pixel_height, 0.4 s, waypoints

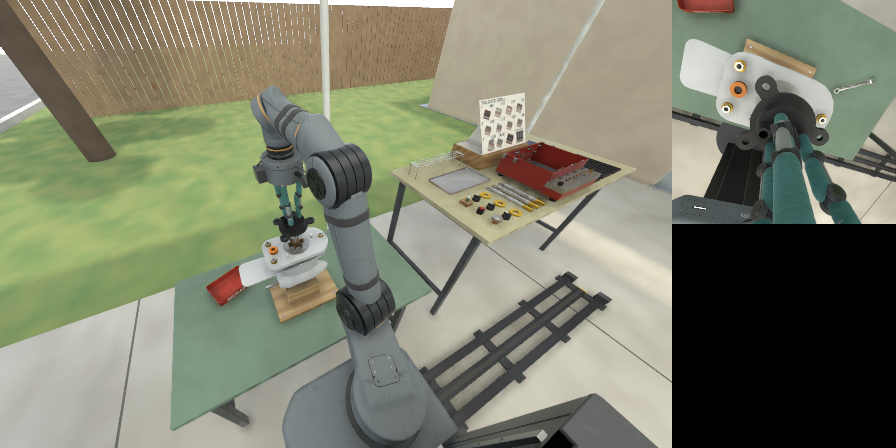R -134 437 520, 0 100 1, -2 -1 100, 28. Base. Camera 863, 0 67 74, 100 0 0

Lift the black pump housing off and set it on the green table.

R289204467500500500472 B500500500
